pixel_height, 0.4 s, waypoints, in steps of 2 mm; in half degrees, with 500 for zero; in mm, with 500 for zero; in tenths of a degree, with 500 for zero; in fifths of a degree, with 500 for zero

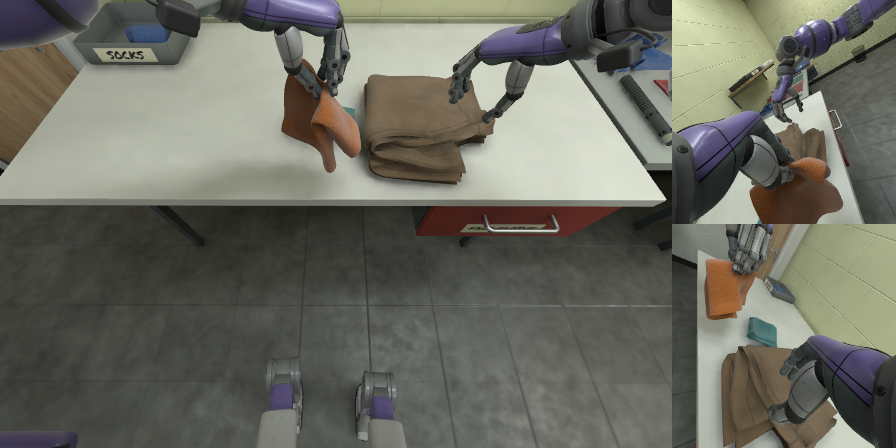R 228 289 379, -6 100 6, -71 -9 70, 47, tips 15 16 124, 21 78 125, 4 78 125, -12 78 122. L -12 229 339, 23 97 8, -91 24 -33, 3, tips 14 -33 124, 22 -51 126, 9 -51 126, -13 -47 121. Base. Head 0 62. Camera 1251, 0 88 47, 100 0 0

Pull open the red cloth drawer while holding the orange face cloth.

R472104481500500500499t500500500i500501500m500500500r500500500 L326085511500500500497t507457478i496526486m496513493r500500500 B485443500
